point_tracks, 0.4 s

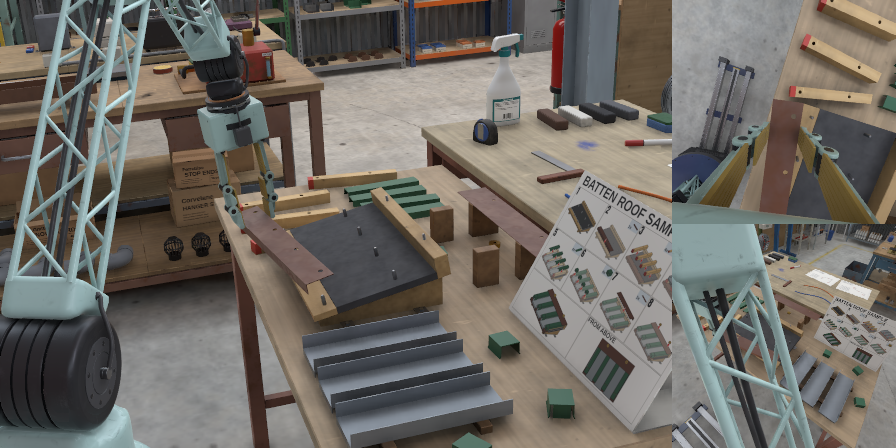R -178 -28 1875, 16 89 43, 89 -32 32, 56. Base. Camera 816, -6 -92 -38
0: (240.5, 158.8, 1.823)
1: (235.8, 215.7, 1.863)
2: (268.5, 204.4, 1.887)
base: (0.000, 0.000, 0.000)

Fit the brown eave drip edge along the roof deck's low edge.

0: (256.3, 164.3, 1.847)
1: (257.1, 219.2, 1.892)
2: (286.1, 209.1, 1.902)
